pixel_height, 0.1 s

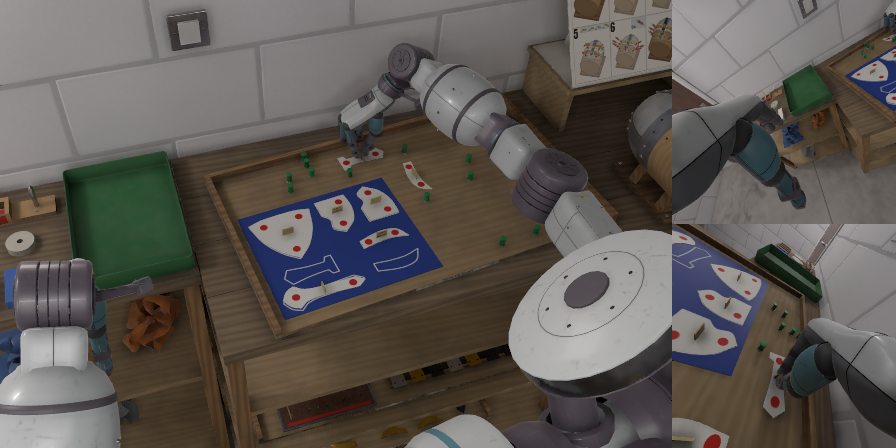R 71 1187 1376, 0 100 1, -98 0 -20, 0, tips 21 47 153, 25 63 155, 9 54 86. L -350 911 652, 0 100 0, 45 0 -89, 119, tips 21 14 152, 30 -130 154, 6 -130 154. Base. Camera 1221, 1 72 69, 100 -1 0

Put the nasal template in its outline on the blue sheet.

R359148041t501512496i502489496m500500497 L091327310 B500500500
